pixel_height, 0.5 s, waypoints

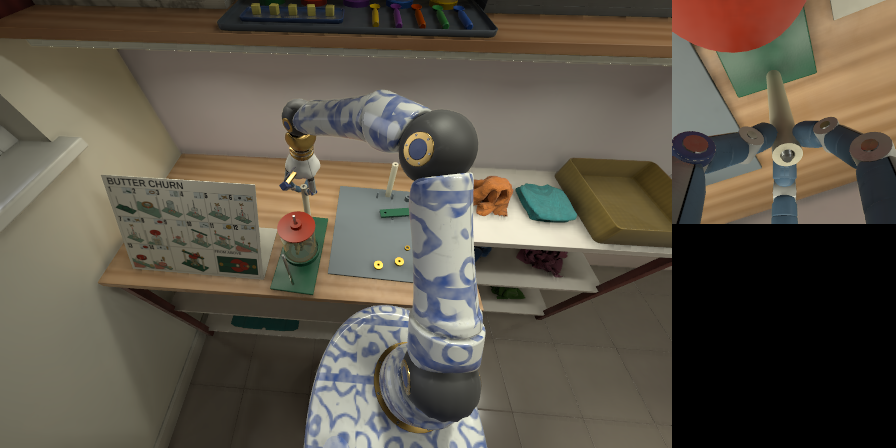R -95 558 531, -6 99 12, -57 -13 81, 14, tips 0 -14 145, 14 8 145, -12 8 145. Base. Camera 738, 0 81 58, 100 0 0

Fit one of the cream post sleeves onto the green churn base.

R305193156500500500501t500499500i501500500m499500500 B500500500
